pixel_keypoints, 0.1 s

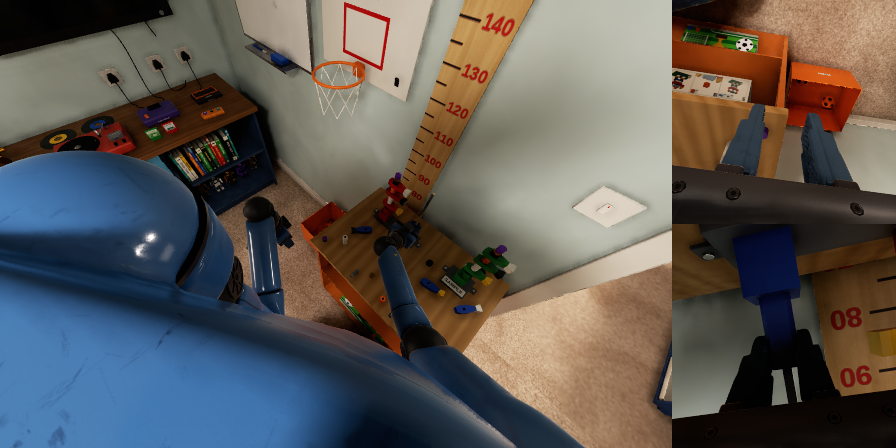R 312 11 903, 67 -29 68, -67 -63 39, 25. L -178 58 812, 14 43 89, -64 -65 41, 36. Base. Camera 1593, 0 -53 -85

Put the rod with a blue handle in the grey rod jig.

R561521518577508522573503511 L437502500 B500500500
